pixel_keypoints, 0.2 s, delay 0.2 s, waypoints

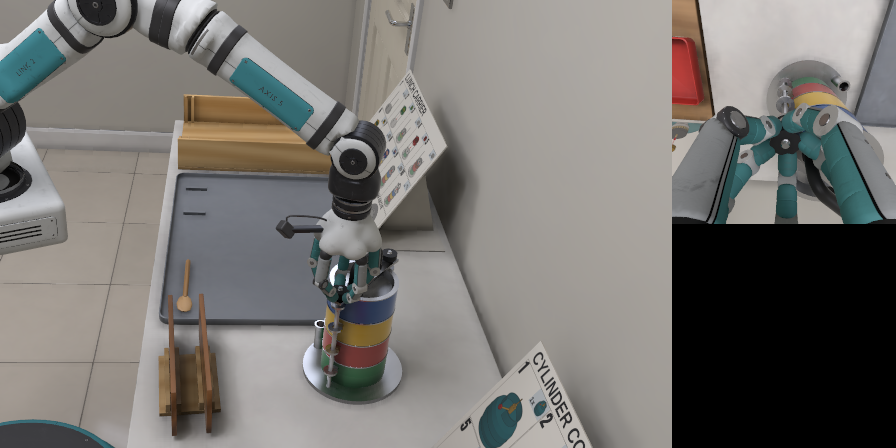R 8 106 1297, -10 84 53, 69 -33 65, 19, tips 0 -17 146, 16 -11 146, 14 12 146, -7 16 145, -16 -2 146. Base. Camera 997, 9 -84 -53

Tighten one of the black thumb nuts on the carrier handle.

R511501500497601501511589499t500527482i467523470m471474470r518468471l538500471 B500500500
